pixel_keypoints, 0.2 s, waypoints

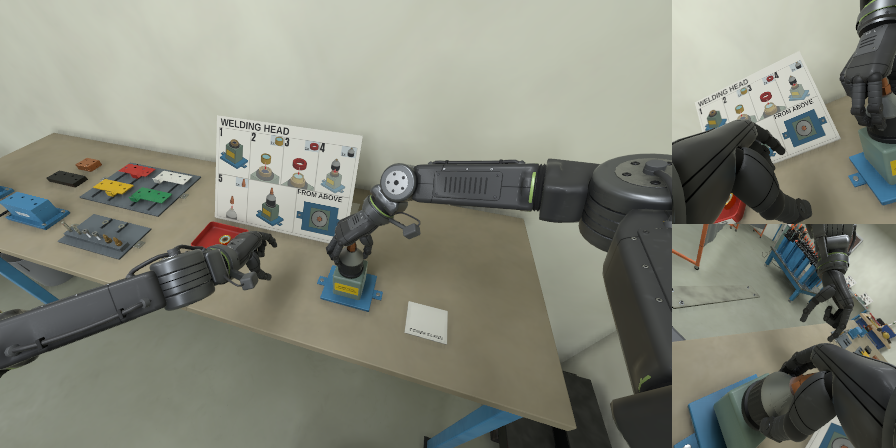R 34 73 604, 2 70 71, -98 15 -12, 45, tips 12 10 104, 21 68 105, 6 68 105, -8 34 52, -18 34 47. L -137 74 576, 34 47 81, -6 87 -48, 39, tips 13 -4 104, 13 -75 105, 6 -36 62, -8 -34 56, -18 -33 50. Base. Head -6 45. Camera 604, 0 -70 -71

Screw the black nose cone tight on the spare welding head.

R516488500526552484503544513t501519497i499489498m499489498r500500498l500500499 L397513501431569503436534498t500500500i500500500m500500500r500500499l500500500 B500500500
